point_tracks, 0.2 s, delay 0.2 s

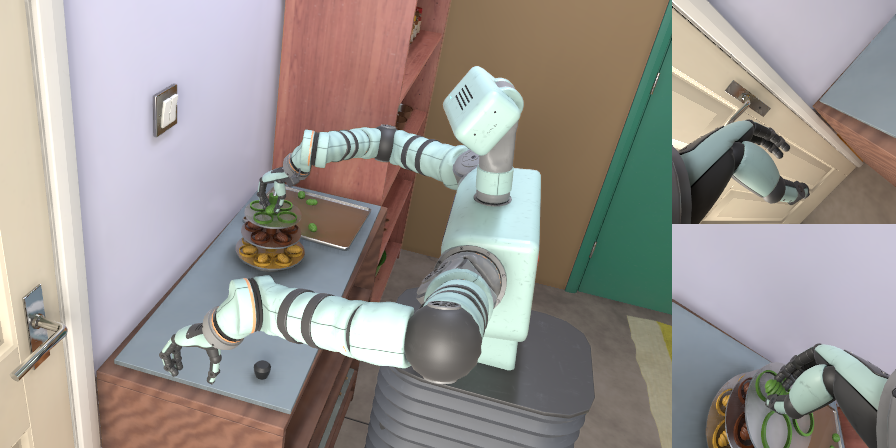R -152 -42 1567, -11 86 50, -84 -35 42, 17, tips 13 25 105, 18 54 105, 3 54 105. L -224 233 1049, -12 86 50, 95 25 -20, 45, tips 13 -10 105, 18 -68 106, 3 -68 106. Base. Camera 948, 12 -86 -50
0: (273.5, 159.2, 1.508)
1: (276.6, 208.0, 1.560)
2: (264.3, 202.8, 1.575)
3: (0.013, 0.025, 0.105)
4: (0.018, 0.054, 0.105)
5: (0.003, 0.054, 0.105)
10: (194.1, 310.7, 0.988)
11: (211.9, 376.9, 1.042)
12: (174.6, 364.6, 1.055)
13: (0.013, -0.010, 0.105)
14: (0.018, -0.068, 0.106)
15: (0.003, -0.068, 0.106)
base: (0.000, 0.000, 0.000)

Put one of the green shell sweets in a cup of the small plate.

0: (265.9, 166.2, 1.530)
1: (266.6, 213.0, 1.585)
2: (259.0, 210.1, 1.593)
3: (0.013, 0.032, 0.103)
4: (0.018, 0.050, 0.104)
5: (0.003, 0.051, 0.104)
10: (193.9, 312.0, 0.987)
11: (212.0, 378.3, 1.040)
12: (174.2, 365.9, 1.054)
14: (0.018, -0.069, 0.106)
